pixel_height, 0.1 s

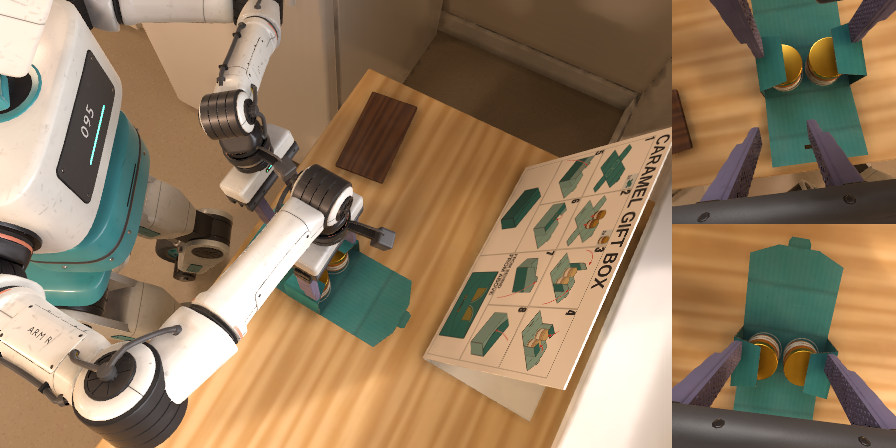R -33 847 289, 1 100 0, -52 0 -85, 104. L -104 854 383, 23 96 -14, -53 0 -85, 57. Base. Camera 925, -3 92 39, 100 3 0

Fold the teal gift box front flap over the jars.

R330263078500500500500 L290214071500500500506 B500500500
